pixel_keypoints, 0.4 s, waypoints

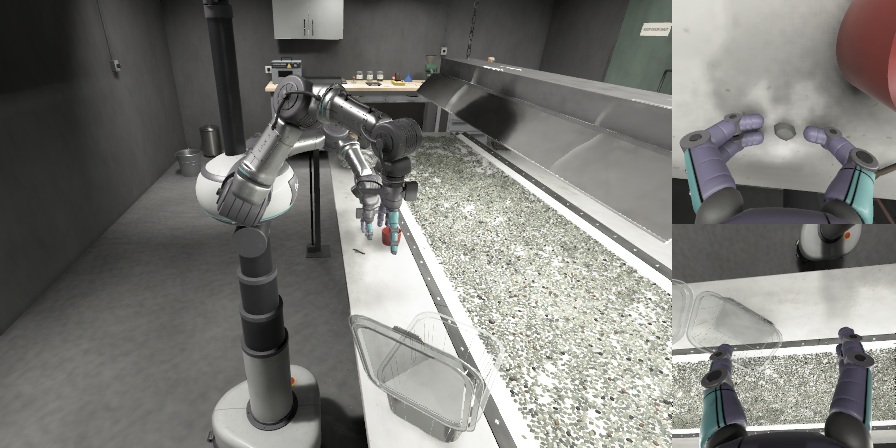R 95 18 670, -1 89 46, -6 -46 88, 83, tips 0 -50 96, 8 49 97, -8 49 97. L 99 39 1191, 0 89 46, 15 46 -88, 29, tips 0 20 84, 8 -20 84, -8 -20 84. Camera 1492, 1 -89 -46

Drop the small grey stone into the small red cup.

R556419500 L532466500531522504528513497t500495500i500505501m500505501
